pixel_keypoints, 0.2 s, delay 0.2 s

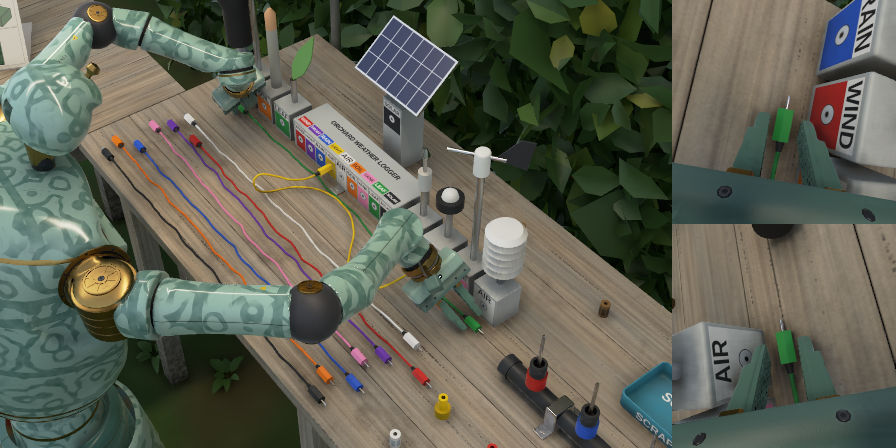R 235 165 1824, 62 70 35, -73 68 -8, 27. L -212 -267 2279, -4 24 97, 77 -61 18, 27. Base. Camera 2279, -3 -71 -71

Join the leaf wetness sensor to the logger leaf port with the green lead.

R592571501639628501623651502 L402293503412315502399330503 B500500500
